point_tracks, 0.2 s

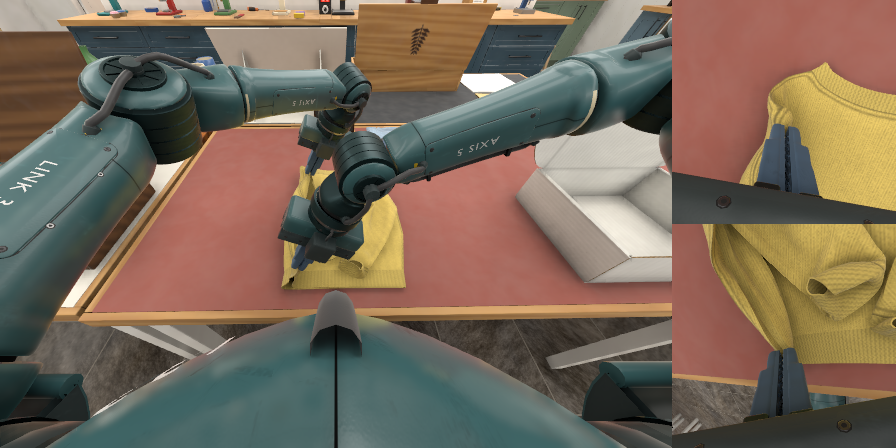R -62 65 385, -44 60 67, 90 31 31, 2. L -62 -137 557, -42 50 76, 91 21 36, 2. Base. Head 0 49. Camera 381, 0 -66 -75
0: (328.4, 217.3, 0.305)
1: (293.1, 258.9, 0.382)
2: (305.2, 262.3, 0.388)
10: (329.3, 128.3, 0.467)
11: (314.3, 169.4, 0.561)
12: (305.9, 166.7, 0.554)
base: (0.000, 0.000, 0.000)
head: (0.000, 0.851)

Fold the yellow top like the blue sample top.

0: (339.5, 220.0, 0.309)
1: (297.6, 258.9, 0.382)
2: (309.9, 263.1, 0.390)
10: (335.8, 131.3, 0.469)
11: (317.0, 170.0, 0.563)
12: (308.6, 167.1, 0.554)
